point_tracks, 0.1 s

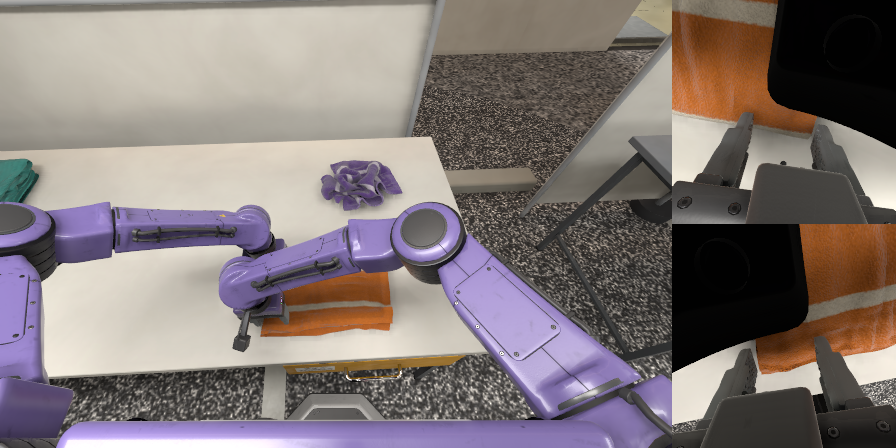R -154 225 699, 8 58 81, 100 -8 -4, 58. L -159 126 771, 8 58 81, -100 9 4, 58. Base. Head 0 54. Camera 1521, 0 -58 -81
0: (255.8, 298.9, 0.601)
1: (254.8, 318.4, 0.700)
2: (286.9, 316.1, 0.697)
10: (261.9, 247.6, 0.673)
11: (260.3, 271.9, 0.772)
12: (289.4, 269.5, 0.769)
base: (0.000, 0.000, 0.000)
head: (-0.001, 0.950)

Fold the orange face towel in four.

0: (255.3, 299.7, 0.605)
1: (255.2, 318.9, 0.704)
2: (285.4, 316.7, 0.701)
10: (261.2, 248.8, 0.677)
11: (260.4, 272.7, 0.776)
12: (287.9, 270.5, 0.773)
head: (-0.003, 0.950)
